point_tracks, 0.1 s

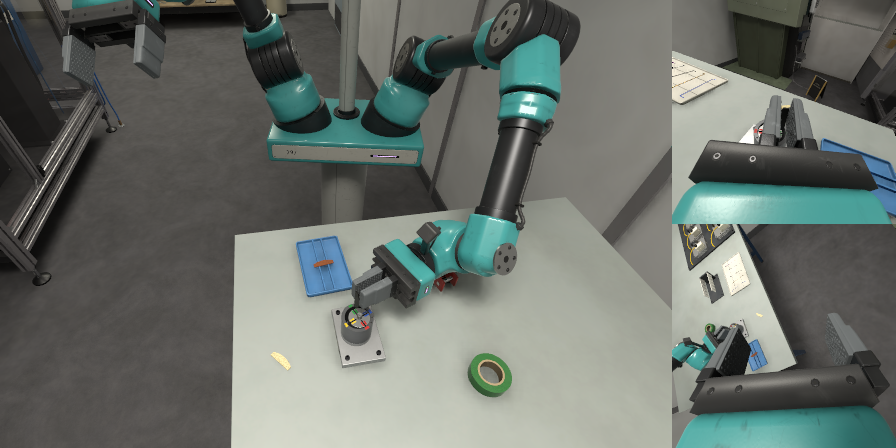R -295 -207 481, 0 99 -13, -98 3 19, 94. L 43 105 565, -85 36 -39, -53 -59 60, 11. Camera 1431, 2 -70 -71
0: (118.1, -16.6, 0.496)
1: (149.8, 61.2, 0.470)
2: (75.2, 70.8, 0.492)
10: (421.2, 259.8, 0.611)
11: (356.9, 283.9, 0.574)
12: (368.5, 298.2, 0.555)

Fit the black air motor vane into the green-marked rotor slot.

0: (118.2, -16.6, 0.496)
1: (149.9, 61.1, 0.470)
2: (75.2, 70.7, 0.492)
10: (420.6, 263.5, 0.617)
11: (357.5, 288.3, 0.579)
12: (368.3, 301.5, 0.561)
